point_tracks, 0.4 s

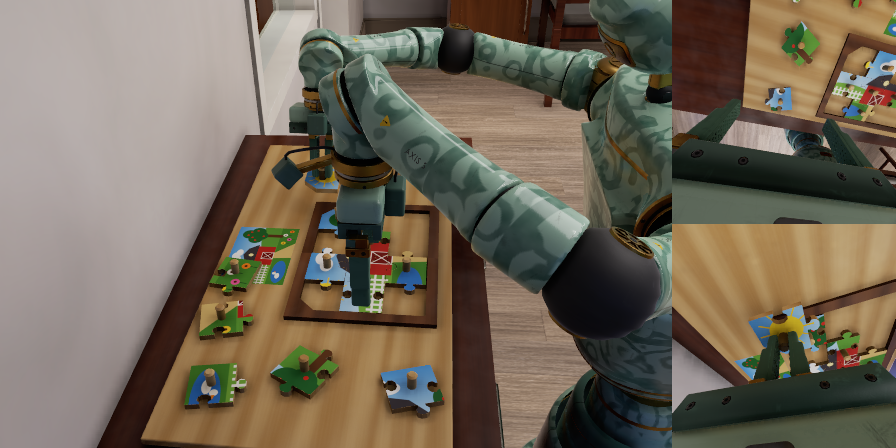R -25 -100 1282, 0 93 37, 98 8 -20, 13. L 36 46 817, 5 82 57, 14 -57 81, 110. Base. Camera 1655, -5 -82 -57
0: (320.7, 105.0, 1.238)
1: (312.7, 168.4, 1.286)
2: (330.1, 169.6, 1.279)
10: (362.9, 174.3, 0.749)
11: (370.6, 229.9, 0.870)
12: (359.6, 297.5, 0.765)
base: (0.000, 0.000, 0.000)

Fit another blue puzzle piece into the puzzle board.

0: (319.3, 134.3, 1.145)
1: (314.4, 201.8, 1.191)
2: (325.8, 202.7, 1.187)
10: (363.1, 174.5, 0.749)
11: (370.7, 230.0, 0.870)
12: (359.7, 297.7, 0.765)
